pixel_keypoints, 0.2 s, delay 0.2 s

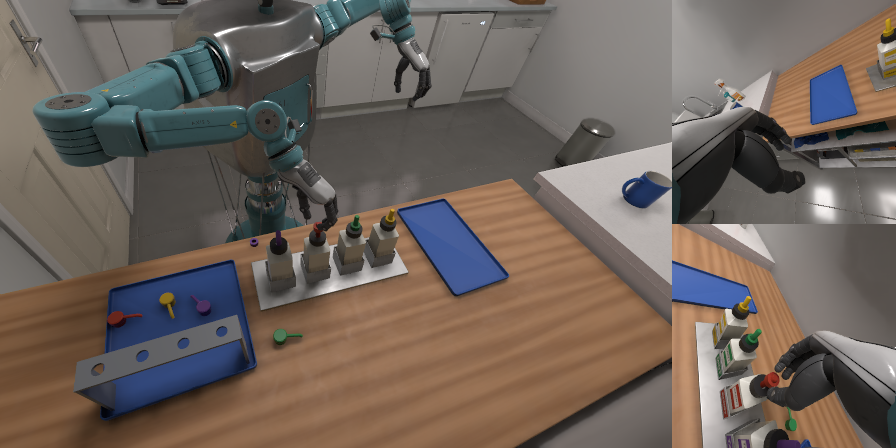R -44 -12 675, -9 66 75, 84 45 -29, 23, tips 15 28 124, 24 67 125, 7 66 125. L 216 -398 958, -10 66 74, -81 -48 32, 46, tips 15 -16 124, 23 -77 125, 6 -77 126. Base. Camera 710, 10 -66 -75

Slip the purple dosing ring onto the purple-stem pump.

R444427547435485534456493547t500497500i500502500m500503500 L582239500562297498579307501t500500500i500500500m500500500 B500500500
